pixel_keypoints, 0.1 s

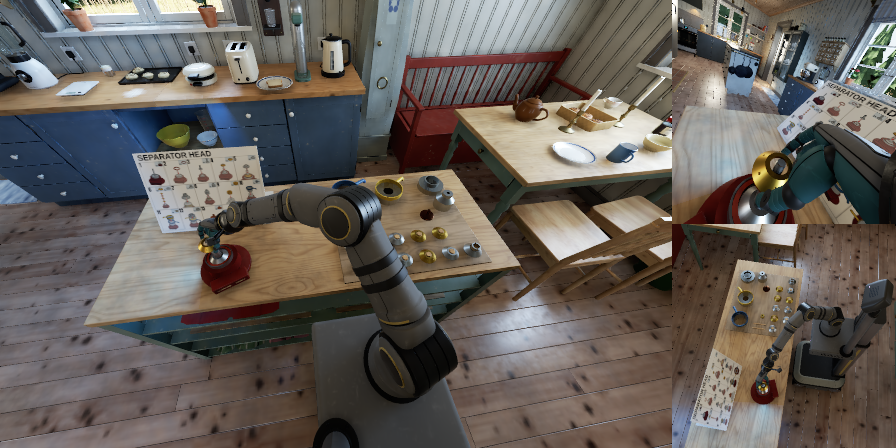R -388 58 683, -37 74 56, -77 -58 26, 36, tips 13 5 105, 13 71 106, 5 37 59. Base. Head -8 52. Camera 725, 0 -62 -79

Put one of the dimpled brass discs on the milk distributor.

R378489525380539525371525521t500502500i500498500m500500500 B500500500
